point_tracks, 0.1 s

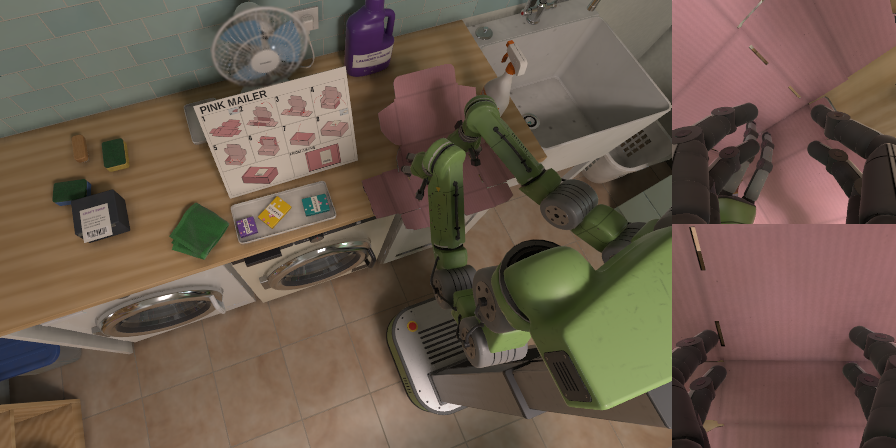R 369 -213 1257, -1 27 96, -95 30 -9, 112, tips 18 -64 147, 18 64 146, -18 63 147, -18 -64 147. L 247 -150 1151, 1 -2 100, -92 -39 0, 44, tips 18 30 147, 18 -30 147, -18 -30 147, -18 31 146. Base. Camera 2021, 2 -36 -93
0: (464.1, 137.6, 1.141)
1: (471.2, 149.6, 1.263)
2: (432.7, 161.6, 1.251)
3: (0.018, -0.064, 0.147)
4: (0.018, 0.064, 0.146)
5: (-0.018, 0.063, 0.147)
6: (-0.018, -0.064, 0.147)
10: (429.7, 165.9, 1.031)
11: (410.0, 166.9, 1.151)
12: (430.6, 175.5, 1.151)
13: (0.018, 0.030, 0.147)
14: (0.018, -0.030, 0.147)
15: (-0.018, -0.030, 0.147)
16: (-0.018, 0.031, 0.146)
base: (0.000, 0.000, 0.000)

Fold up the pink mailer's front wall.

0: (461.2, 135.5, 1.152)
1: (470.5, 150.2, 1.270)
2: (431.8, 162.3, 1.260)
4: (0.018, 0.065, 0.147)
6: (-0.018, -0.063, 0.147)
10: (433.7, 165.9, 1.029)
11: (411.6, 169.5, 1.149)
12: (431.0, 180.5, 1.149)
14: (0.018, -0.030, 0.146)
16: (-0.018, 0.030, 0.146)
